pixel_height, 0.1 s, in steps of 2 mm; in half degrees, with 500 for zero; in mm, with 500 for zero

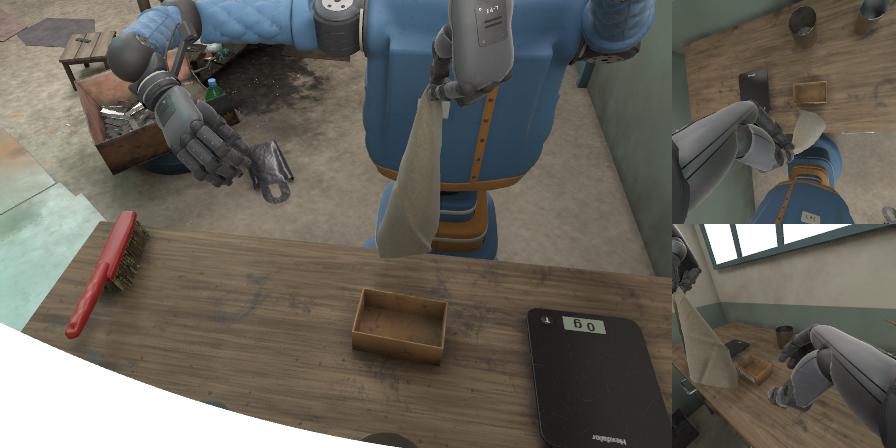R -162 440 589, 71 70 -6, 9 -17 -98, 42, tips 17 18 123, 26 76 124, 6 76 125, -15 76 121. L 116 308 539, -19 76 62, -34 -64 69, 0, tips 16 -40 124, 24 -52 125, 6 -46 124, -13 -48 121. Camera 1478, -3 71 71, 100 4 0

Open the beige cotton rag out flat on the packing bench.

R248155517501505495493t500503500i500497500m500497500r500497500 L436084586502483502500t503479491i499514494m500505497r500500500
